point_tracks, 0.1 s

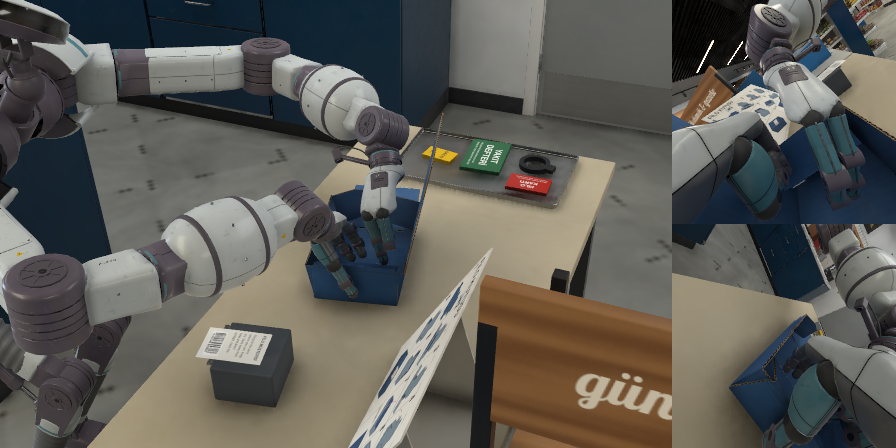R 31 90 1693, 48 75 45, 6 -54 84, 97, tips 22 0 153, 30 117 155, 5 117 154. L 95 60 1673, 18 95 27, 14 -29 95, 0, tips 29 -54 100, 26 -59 153, 8 -55 93. Base. Camera 1084, -4 -82 -57
0: (321.1, 223.0, 1.639)
1: (349.7, 287.4, 1.644)
2: (352.1, 252.4, 1.742)
3: (0.022, 0.000, 0.153)
4: (0.030, 0.117, 0.155)
5: (0.005, 0.117, 0.154)
10: (373.8, 194.6, 1.641)
11: (384.8, 252.4, 1.683)
12: (384.0, 255.8, 1.664)
13: (0.029, -0.054, 0.100)
14: (0.026, -0.059, 0.153)
15: (0.008, -0.055, 0.093)
base: (0.000, 0.000, 0.000)

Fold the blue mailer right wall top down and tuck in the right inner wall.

0: (319.1, 225.8, 1.618)
1: (350.2, 287.9, 1.642)
2: (348.2, 247.1, 1.731)
3: (0.022, 0.000, 0.154)
4: (0.030, 0.118, 0.154)
5: (0.006, 0.117, 0.154)
10: (374.5, 199.5, 1.648)
11: (384.8, 257.7, 1.687)
12: (383.9, 260.9, 1.668)
13: (0.030, -0.055, 0.099)
14: (0.026, -0.061, 0.153)
15: (0.008, -0.054, 0.094)
